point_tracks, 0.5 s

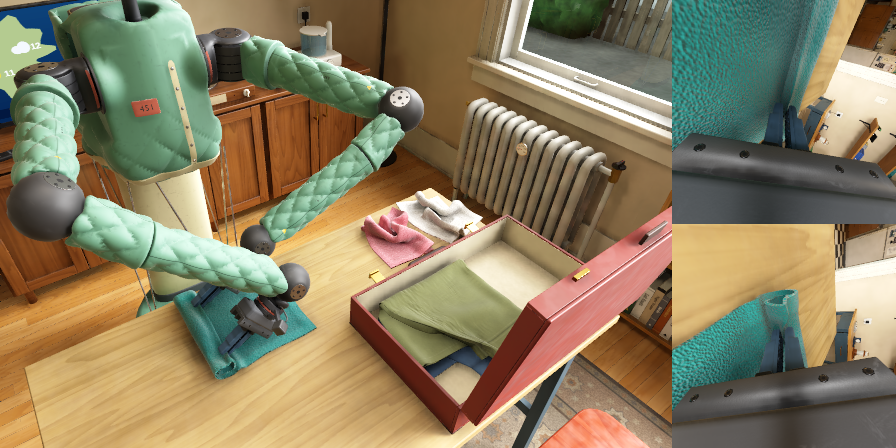R -247 281 1100, -70 72 -2, -45 -46 -76, 5. L -339 194 1209, -70 71 -2, -45 -46 -77, 5. Base. Camera 939, 1 -78 -63
0: (262.5, 309.5, 1.103)
1: (228.5, 349.5, 1.110)
2: (221.6, 346.5, 1.090)
10: (232.0, 266.7, 1.211)
11: (194.3, 299.7, 1.199)
12: (201.1, 303.2, 1.219)
base: (0.000, 0.000, 0.000)

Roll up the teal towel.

0: (262.0, 310.0, 1.102)
1: (228.3, 350.3, 1.109)
2: (220.9, 347.1, 1.089)
10: (231.7, 267.2, 1.210)
11: (193.7, 300.1, 1.197)
12: (200.9, 303.8, 1.218)
